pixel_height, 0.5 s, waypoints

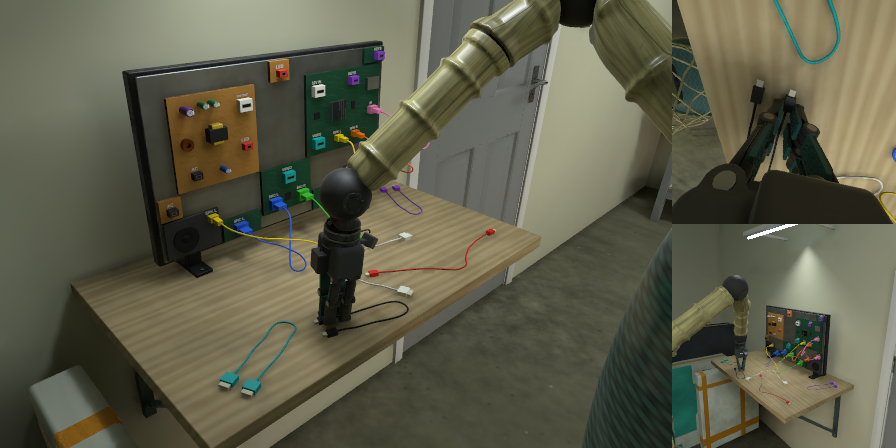R 4 570 777, -7 100 -3, -42 0 91, 12. Camera 589, 1 45 89, 100 -1 0

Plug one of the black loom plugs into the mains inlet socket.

R332298044501502500488
